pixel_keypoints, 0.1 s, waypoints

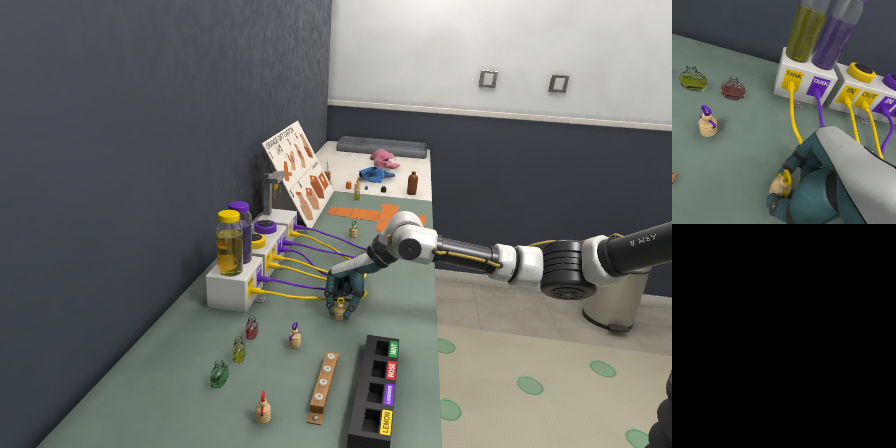R 7 186 1027, -19 98 6, -91 -20 38, 9, tips 16 29 124, 15 61 126, 6 45 63, -11 43 56, -22 42 51. Base. Camera 573, 5 -93 -37

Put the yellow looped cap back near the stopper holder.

R513546500506629501498625498t500502499i500499500m500500500r500500500l500500500 B499501501
